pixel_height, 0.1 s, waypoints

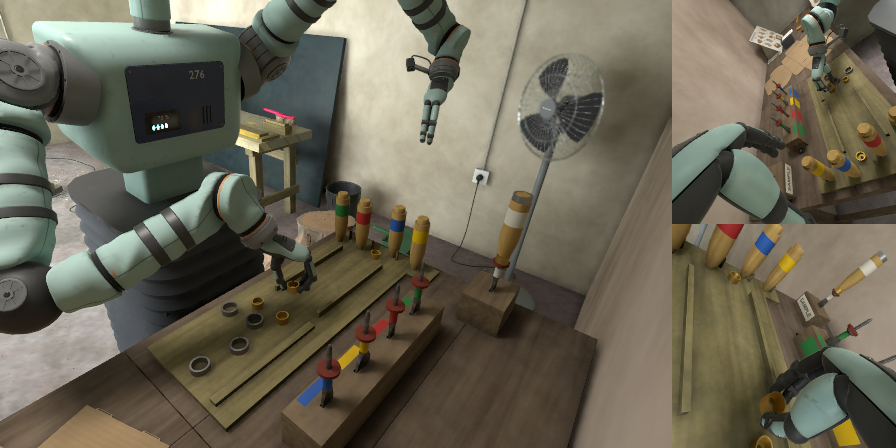R -57 433 549, 1 100 -2, 100 -1 1, 16, tips 13 24 104, 20 53 105, 6 52 105. L 210 214 817, 0 100 0, 25 0 97, 81, tips 13 10 103, 20 -89 104, 5 -89 105. Base. Camera 491, 2 48 88, 100 -5 0

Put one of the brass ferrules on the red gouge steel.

R313264123501500500486t501510497i499494498m500496498 L427131277t500500500i500500500m500500500 B500500500
